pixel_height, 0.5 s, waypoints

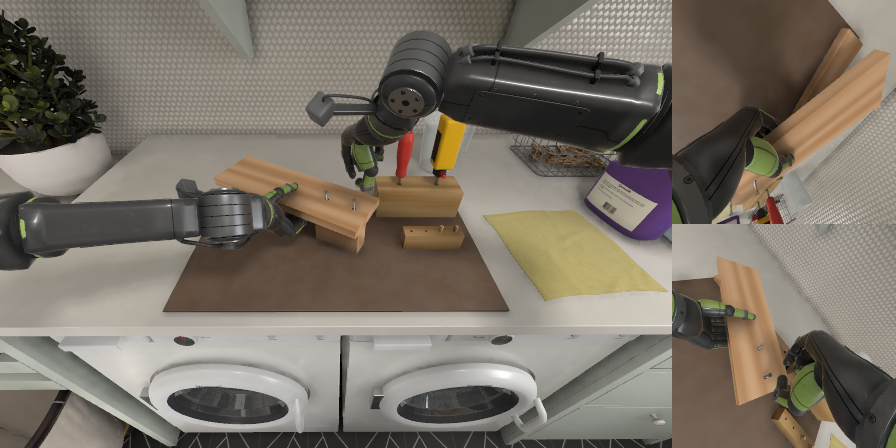R 38 276 422, 1 100 1, -34 0 94, 7, tips 17 31 106, 18 63 108, 7 43 74, -10 40 66, -21 39 60. L -91 340 481, 42 -1 91, 13 -99 -7, 12, tips 14 -32 124, 22 -60 126, 4 -59 124, -13 -57 122, -27 -56 109. Base. Head 0 41. Camera 437, 0 66 75, 100 0 0

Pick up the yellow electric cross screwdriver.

R356182162500500500499t500500501i500500500m500500500r500499499l500500500 L291193098501496500488t501476491i498519492m500504499r501504498l499499500 B500500500 E499500
